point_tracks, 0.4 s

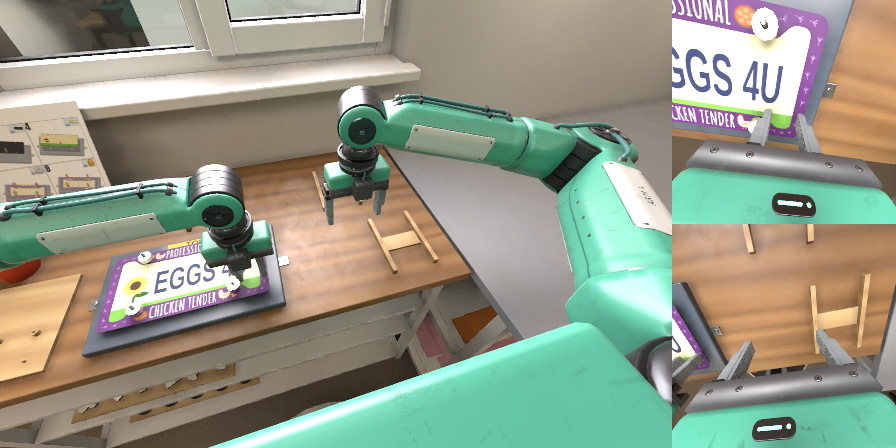R 38 -23 567, 0 66 75, 96 -21 18, 92. L -171 97 548, 0 66 75, 96 -20 18, 35. Base. Head -16 48. Camera 524, 0 -66 -75
0: (356.3, 164.7, 0.477)
1: (327.0, 217.5, 0.557)
2: (378.1, 206.8, 0.577)
10: (233.8, 234.1, 0.457)
11: (264.2, 268.1, 0.553)
12: (236.3, 274.6, 0.543)
base: (0.000, 0.000, 0.000)
head: (-0.281, 0.839)

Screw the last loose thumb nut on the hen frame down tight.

0: (356.8, 164.8, 0.475)
1: (327.3, 217.7, 0.555)
2: (378.5, 206.9, 0.575)
10: (230.4, 253.0, 0.430)
11: (263.2, 285.7, 0.525)
12: (233.2, 293.0, 0.515)
head: (-0.282, 0.838)
